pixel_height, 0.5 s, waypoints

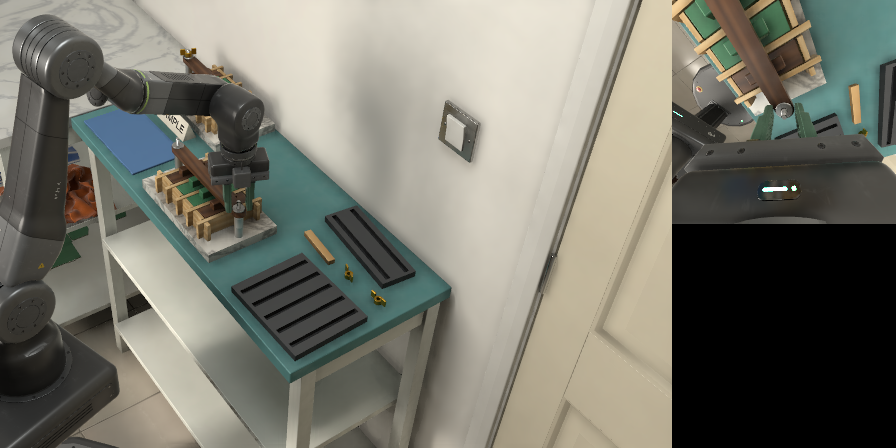R -111 1129 1311, 0 100 0, 97 0 26, 30. Base. Camera 1234, 5 66 75, 100 -7 0

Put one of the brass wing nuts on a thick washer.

R238201112500500500504 B500500500
